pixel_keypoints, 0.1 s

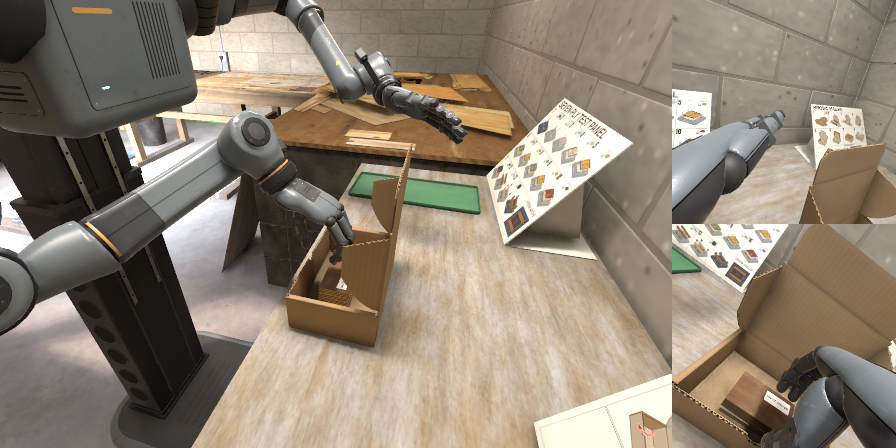R -24 37 586, 3 82 57, 96 14 -26, 46, tips 17 14 124, 26 77 124, 6 77 125, -15 77 121. L 131 -167 628, -23 92 -30, -90 -9 42, 28, tips 59 -103 74, 33 -143 96, 6 -153 102, -22 -144 97. Base. Camera 454, 0 -85 -53

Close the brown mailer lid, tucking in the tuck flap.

R463452425449526461496541449t500490499i501512500m500512500r499512500 L576275450552356470579354457t500500500i500501501m500500500r500500500 B500500500
